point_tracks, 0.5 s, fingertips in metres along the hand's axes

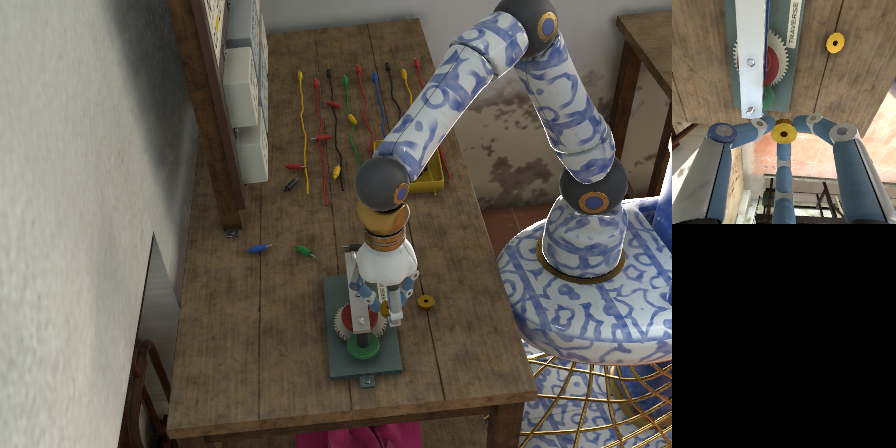R 84 131 1197, 9 74 67, 94 16 -30, 24, tips 0 -20 146, 18 10 146, -18 10 146. Base. Camera 1037, -8 -74 -67
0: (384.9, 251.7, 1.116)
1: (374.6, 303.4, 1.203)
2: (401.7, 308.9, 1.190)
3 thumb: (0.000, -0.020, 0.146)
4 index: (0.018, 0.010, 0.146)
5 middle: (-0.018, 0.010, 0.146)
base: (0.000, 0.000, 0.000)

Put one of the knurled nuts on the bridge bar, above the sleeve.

0: (355.5, 250.6, 1.122)
1: (351.3, 307.2, 1.200)
2: (369.4, 302.4, 1.204)
3 thumb: (0.000, -0.010, 0.142)
4 index: (0.007, 0.004, 0.141)
5 middle: (-0.006, 0.002, 0.141)
